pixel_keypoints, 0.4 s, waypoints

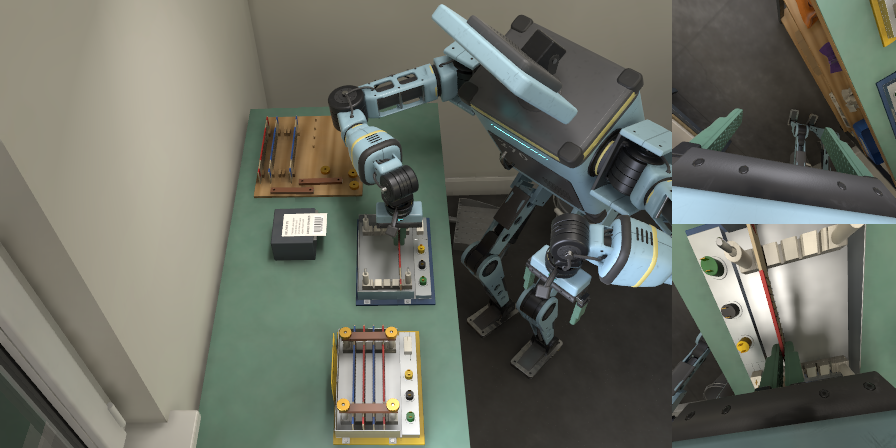R 161 40 1780, 7 65 76, -100 2 7, 5. L 452 160 1462, 7 64 76, -64 -55 53, 110. Base. Camera 1445, -7 -65 -76

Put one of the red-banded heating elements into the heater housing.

R562476501568522500555522501 L723561500 B500500500
